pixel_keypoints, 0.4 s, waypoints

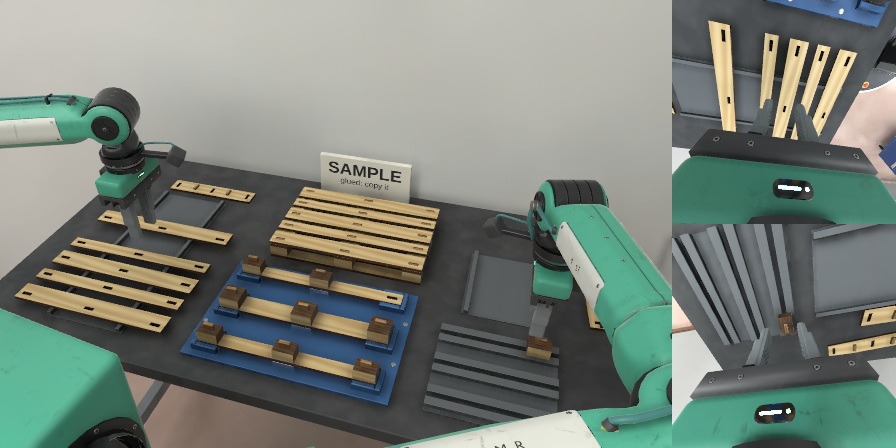R 309 144 878, 1 80 60, 30 -57 76, 39. L -341 0 1008, 2 80 60, -30 58 -76, 34. Base. Camera 731, -1 -80 -60

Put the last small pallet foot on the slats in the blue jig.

R722567514705674513706635513 L291412500 B500500500
